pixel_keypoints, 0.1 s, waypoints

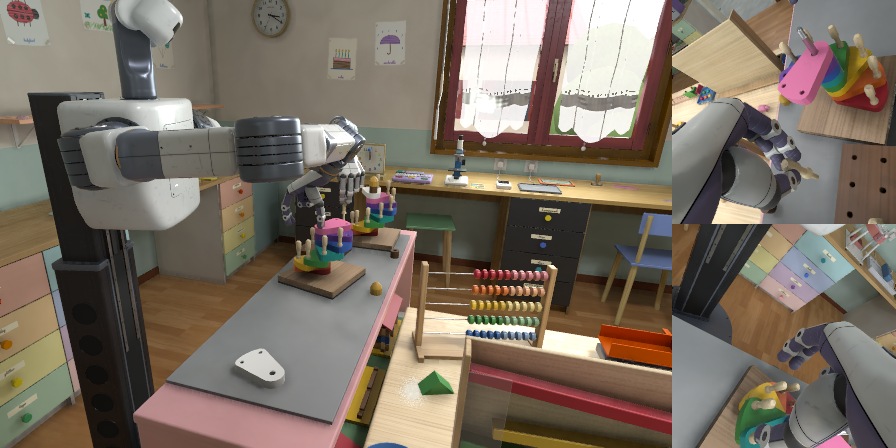R -76 -7 1010, 3 93 36, -90 -13 42, 67, tips 15 6 124, 24 88 125, 6 88 125, -10 40 66, -22 40 58. L 25 -75 1253, -1 95 31, -20 -30 93, 4, tips 15 -37 124, 25 -56 126, 6 -56 125, -9 -40 61, -21 -40 55. Base. Camera 1322, 1 -95 -32

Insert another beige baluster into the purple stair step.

R446450413470528430428527398t500500500i500501500m500501500r500500500l500499501 L509378411507443412509445418t502490497i498506498m500505498r500500497l500500498 B500500500
